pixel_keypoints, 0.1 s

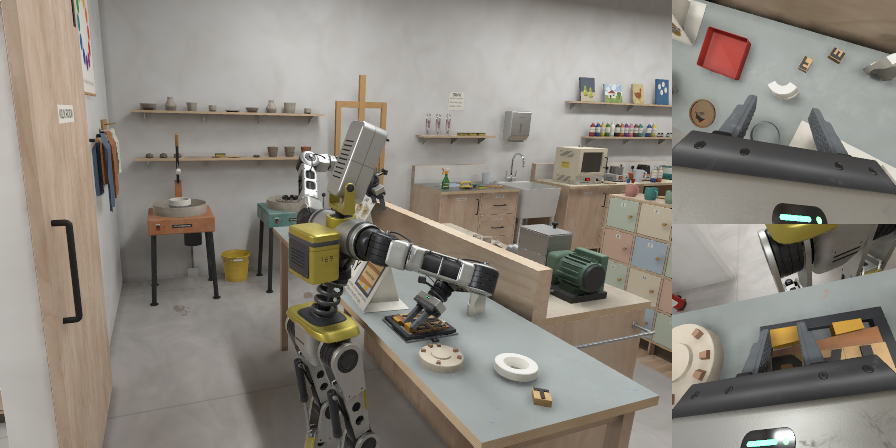R 258 344 1602, -71 68 -15, -39 -21 89, 35. L 203 -94 2195, 28 74 61, 47 45 -76, 70. Base. Camera 745, 2 -97 -23

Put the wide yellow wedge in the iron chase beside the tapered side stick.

R597614502576654505569646499 L536439500
